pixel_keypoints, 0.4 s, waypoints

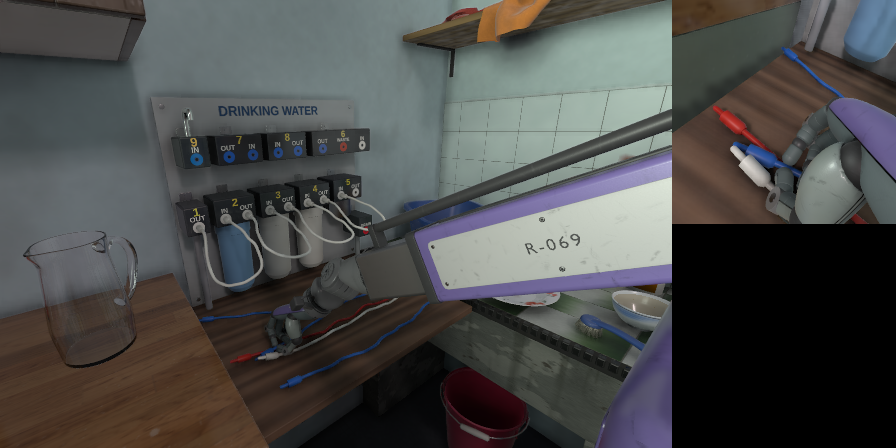R -125 275 672, -25 97 2, -70 -20 69, 0, tips 18 40 104, 19 59 103, 6 36 87, -8 32 78, -19 32 70. Base. Camera 462, -3 -95 -31

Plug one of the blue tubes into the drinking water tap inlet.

R455611501444695500438688500t503522482i504479484m500497494r500498494l503500494 B501500500
